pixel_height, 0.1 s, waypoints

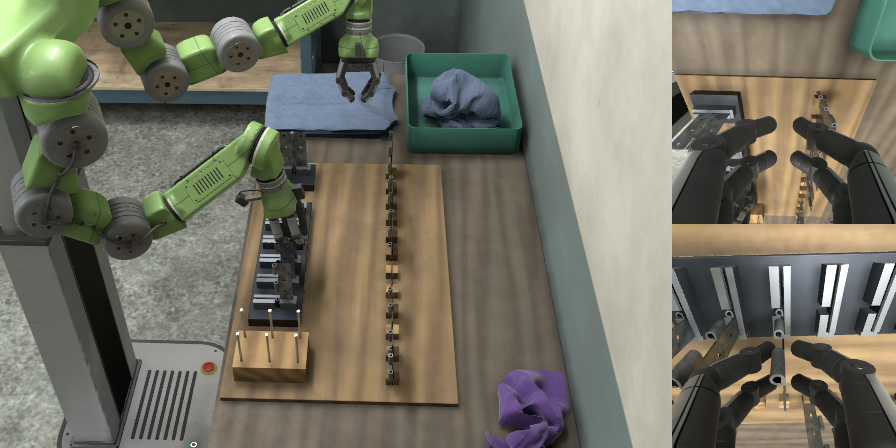R -106 1246 1318, 24 97 0, 4 -1 100, 13, tips 18 -15 146, 18 14 147, -18 14 147, -18 -14 147. L 34 1150 1707, -1 97 -25, 100 0 -4, 14, tips 18 15 146, 18 -15 146, -18 -14 146, -18 14 146. Base. Camera 1369, -1 68 74, 100 2 0

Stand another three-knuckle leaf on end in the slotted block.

R294229142500500500499t500501500i500500500m500500499r500500499 L357093219500501499501i500500500m500500500r500500500 B500500500
